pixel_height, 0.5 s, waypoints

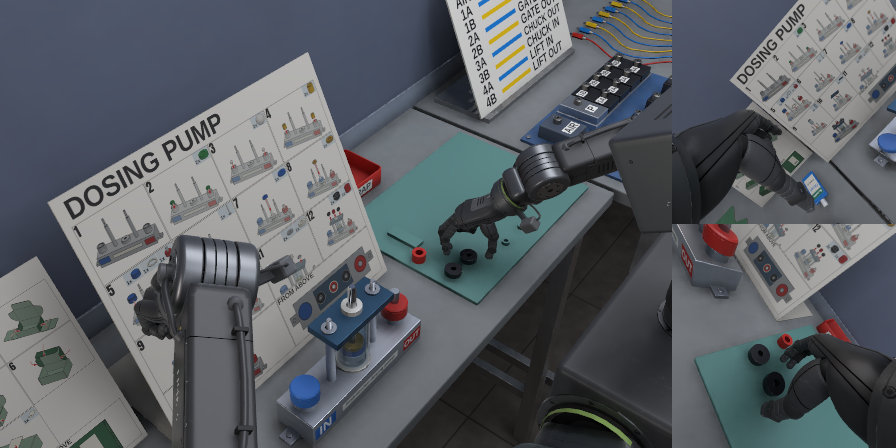R 210 899 951, 0 100 0, -97 0 25, 57, tips 13 5 104, 20 75 105, 5 73 105, -9 33 56, -18 33 50. L -168 632 535, 0 100 0, 65 0 -76, 60, tips 13 11 103, 13 -87 104, 5 -37 62, -9 -34 56, -18 -33 50. Base. Camera 934, -1 66 75, 100 2 0

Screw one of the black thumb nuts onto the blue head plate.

R467252028500500500495t500502500i500497500m500499500r500500500l500500500 L192338303500500500499t500500500i501498500m500500500r500501501l500500500 B500500500
